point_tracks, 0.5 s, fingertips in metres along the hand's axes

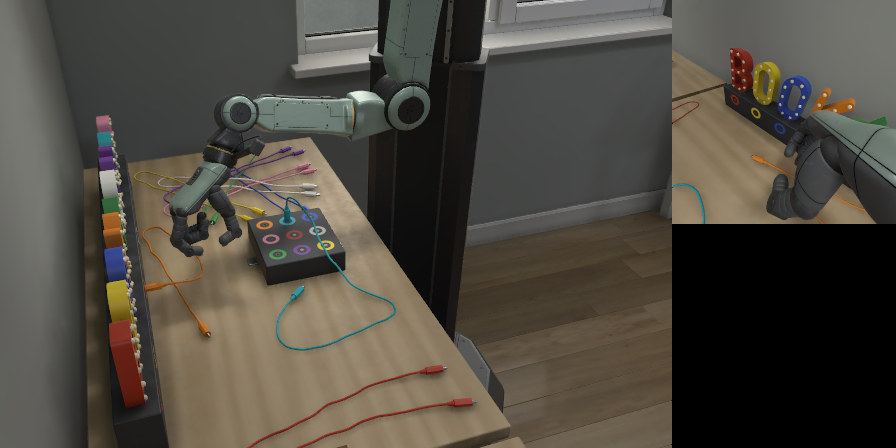R -232 51 1253, 22 93 28, -85 33 -41, 19, tips 22 29 129, 23 80 131, 8 53 89, -13 48 80. Base. Camera 840, -1 -85 -53
0: (192.6, 189.4, 1.220)
1: (220.3, 246.8, 1.261)
2: (201.0, 253.9, 1.245)
3 thumb: (0.022, 0.029, 0.129)
4 index: (0.023, 0.080, 0.131)
5 middle: (0.008, 0.053, 0.089)
6 ring: (-0.013, 0.048, 0.080)
base: (0.000, 0.000, 0.000)

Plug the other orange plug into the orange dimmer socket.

0: (186.9, 239.8, 1.225)
1: (209.9, 297.5, 1.262)
2: (193.9, 303.0, 1.249)
3 thumb: (0.022, 0.034, 0.129)
4 index: (0.024, 0.077, 0.131)
5 middle: (0.007, 0.053, 0.089)
6 ring: (-0.013, 0.049, 0.079)
